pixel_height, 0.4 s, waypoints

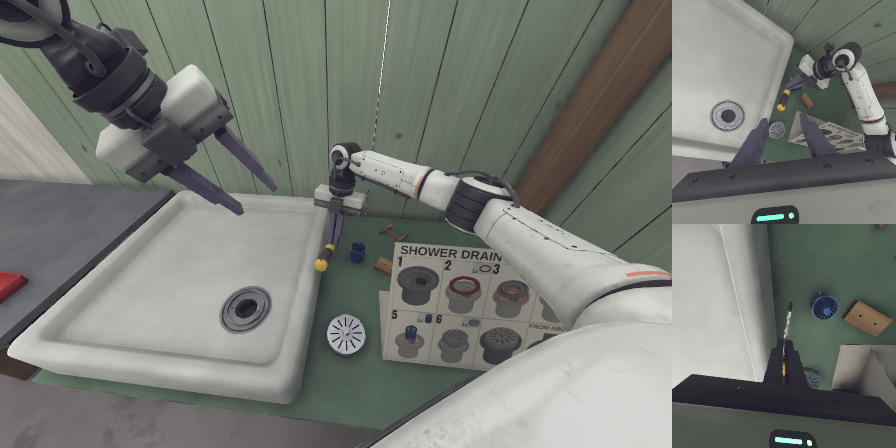R -8 492 464, -13 98 -18, 95 7 -29, 5. L -136 208 303, 34 87 34, 83 -45 33, 58. Base. Head -25 42. Camera 621, 0 67 74, 100 0 0

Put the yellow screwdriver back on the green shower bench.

R335251051521483488495 B500500500 E501500
